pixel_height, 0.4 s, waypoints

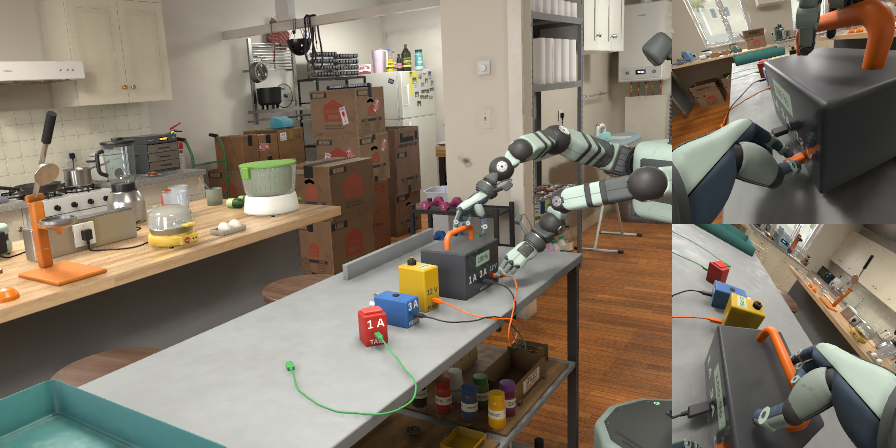R 349 411 1779, -4 98 -20, -100 -4 3, 44, tips 12 1 104, 13 79 105, 5 36 62, -9 34 56. L 429 536 1765, -48 79 38, 59 -2 80, 0, tips 14 -31 104, 13 -48 105, 5 -38 53, -8 -36 46. Base. Camera 573, -1 20 98, 100 7 0

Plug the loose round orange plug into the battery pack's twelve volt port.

R470240136500499495498t500500500i501495501m499503508r500500500 L496273033500501500500t506467480i509535475m500500499r500500500 B500500500
